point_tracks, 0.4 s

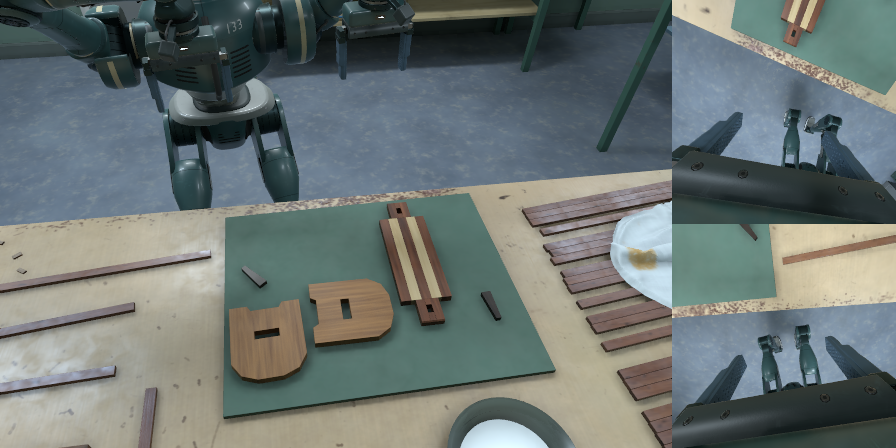R -254 -225 898, 0 70 72, -96 20 -20, 110. L 71 -301 960, 0 70 72, -96 20 -19, 110. Base. Camera 735, 0 -70 -72
0: (178.9, 33.2, 0.812)
1: (230.1, 92.5, 0.911)
2: (156.7, 103.6, 0.885)
10: (375.2, 3.0, 0.874)
11: (339.3, 71.0, 0.948)
12: (403.2, 61.5, 0.973)
base: (0.000, 0.000, 0.000)

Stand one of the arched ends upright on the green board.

0: (179.8, 34.1, 0.812)
1: (230.8, 93.4, 0.910)
2: (157.3, 104.4, 0.885)
10: (376.1, 4.0, 0.874)
11: (340.0, 72.0, 0.947)
12: (403.9, 62.5, 0.973)
base: (0.052, 0.039, -0.036)
